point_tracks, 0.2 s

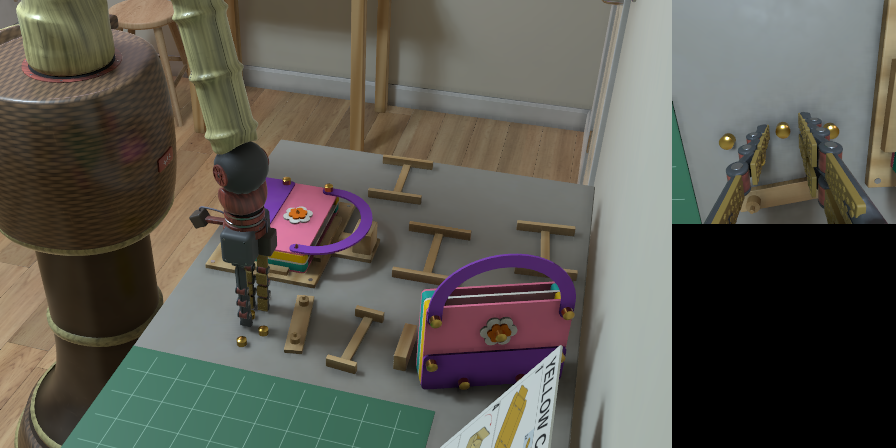R -143 140 1462, 0 82 58, 29 -55 78, 34. Base. Camera 973, 0 -82 -57
0: (246.1, 249.2, 1.393)
1: (244.2, 316.2, 1.441)
2: (255.9, 296.1, 1.483)
base: (0.000, 0.000, 0.000)

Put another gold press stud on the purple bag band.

0: (246.1, 249.3, 1.393)
1: (248.0, 309.9, 1.454)
2: (252.3, 302.5, 1.470)
